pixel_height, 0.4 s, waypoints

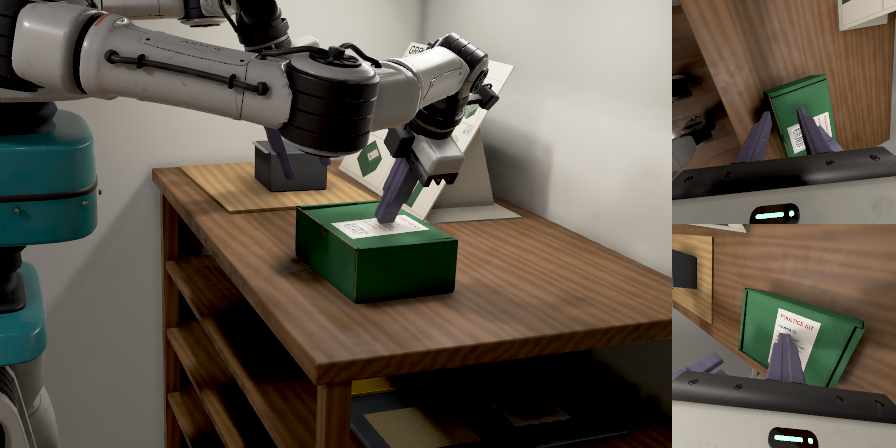R 82 337 1249, -26 84 48, 40 54 -74, 0. L -33 283 1301, 31 94 12, 91 -33 25, 44. Base. Camera 430, 1 27 96, 100 -3 0

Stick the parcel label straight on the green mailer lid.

R379221079500500500500 L290142157497519522516 B500500500
